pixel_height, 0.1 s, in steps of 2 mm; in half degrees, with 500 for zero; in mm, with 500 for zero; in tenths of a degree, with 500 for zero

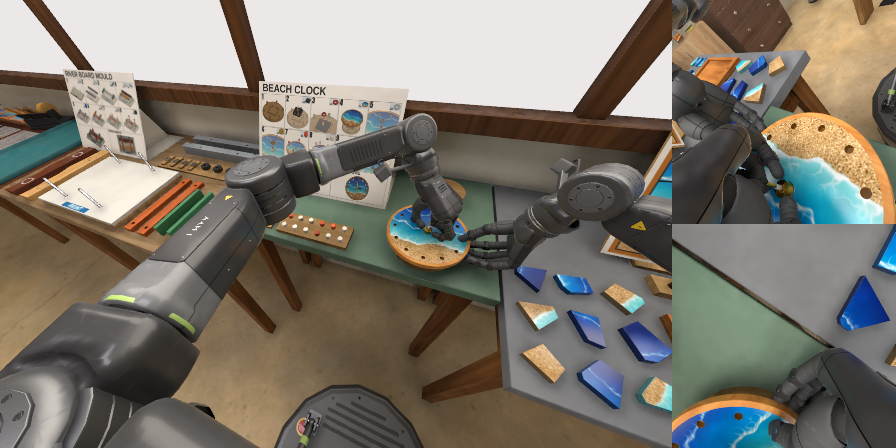R 263 427 300, -75 55 37, 49 83 -24, 7, tips 14 36 124, 24 57 126, 5 58 125, -13 61 121, -27 55 109. L 187 427 331, -1 100 0, -63 -1 78, 10, tips 18 -29 106, 18 -64 108, 7 -44 71, -10 -40 62, -22 -39 56. Base. Camera 1252, -5 75 65, 100 7 0

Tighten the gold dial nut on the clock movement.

R465241412499500499493t504526489i497484493m499489494r501495498l500500500 L427231413500449500499t499499500i499501500m500500502r500500501l500500502 B500500500
